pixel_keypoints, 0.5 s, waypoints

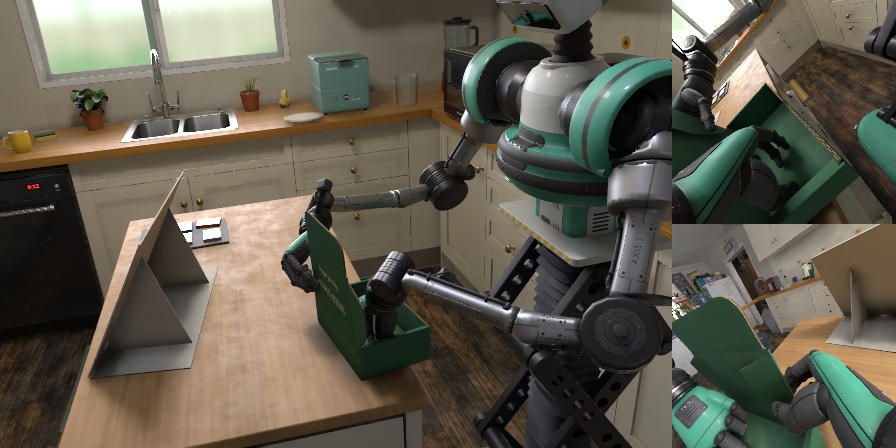R -38 119 1128, 44 73 -52, -88 24 -41, 1, tips 15 31 123, 24 49 124, 6 47 123, -10 41 57, -22 41 52. L 82 228 1082, 1 94 35, 24 34 -91, 38, tips 15 -26 124, 27 -90 127, 6 -67 125, -10 -41 66, -22 -40 59. Base. Camera 1516, -8 -92 -39

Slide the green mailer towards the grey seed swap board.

R429531487453600483446603486t503529488i495485492m499487492r500501499l500500500 L509611478512709483507687475t500500500i496524499m500500500r500500500l500500499 B500500500
